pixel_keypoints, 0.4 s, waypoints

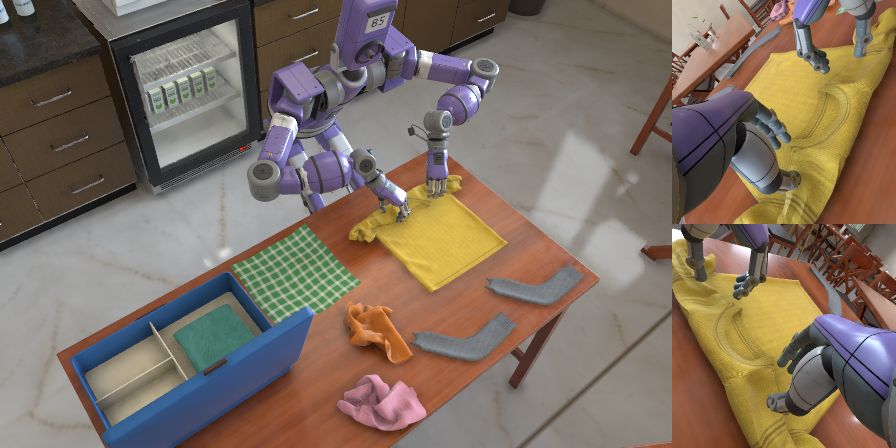R 177 -39 1915, -2 65 76, 94 26 -20, 36, tips 15 21 125, 21 73 125, 4 72 125, -13 73 122. L 307 -116 1986, -3 66 76, -7 -75 65, 38, tips 14 -20 124, 22 -73 126, 4 -72 125, -13 -73 122. Base. Camera 1486, 3 -64 -77

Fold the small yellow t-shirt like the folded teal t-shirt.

R559444500547477503564490497t500501500i500500500m500500500r500500500 L599408499591441497597455501t501499501i499501499m500500500r500500500
